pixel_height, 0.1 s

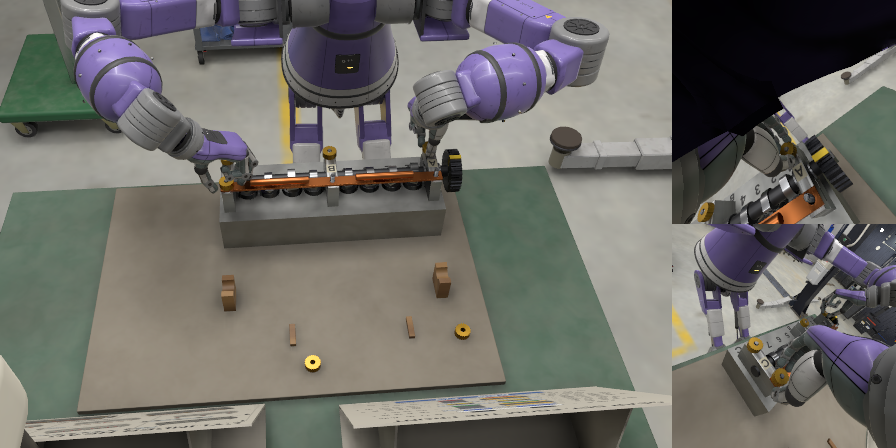R -182 846 823, 0 100 0, 86 0 51, 33, tips 15 23 124, 24 71 125, 6 71 125, -10 41 66. L 180 849 920, 0 100 0, 0 0 -100, 15, tips 17 -35 123, 24 -68 125, 4 -61 125, -10 -43 56. Base. Camera 1001, 1 76 65, 100 -1 0

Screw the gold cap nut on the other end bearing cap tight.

R226180156500500500501t500500500i500500500m500500500r500500501 L430145153500501499502t501501500i500498500m500498500r500500500 B500500500
